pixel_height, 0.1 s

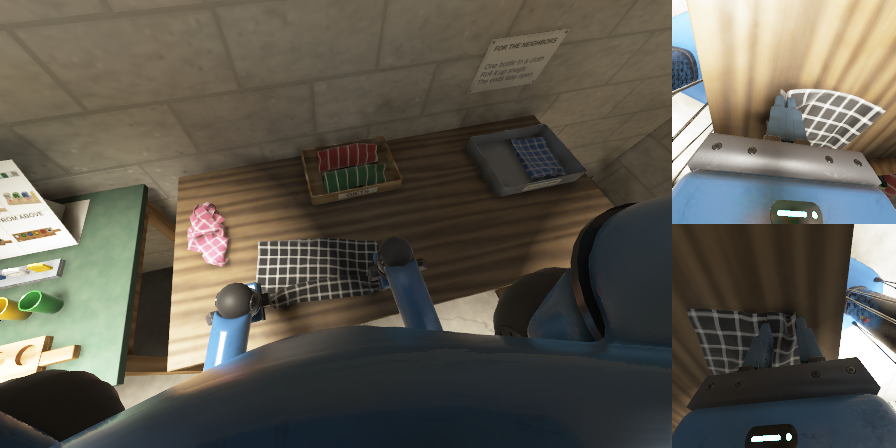R 137 786 234, 0 100 0, 24 0 -97, 34. L -218 783 162, -4 98 17, -23 -17 96, 3. Base. Camera 836, 0 88 48, 100 0 0

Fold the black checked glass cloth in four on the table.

R380280048500501500500 L260304053500500500501 B500500500
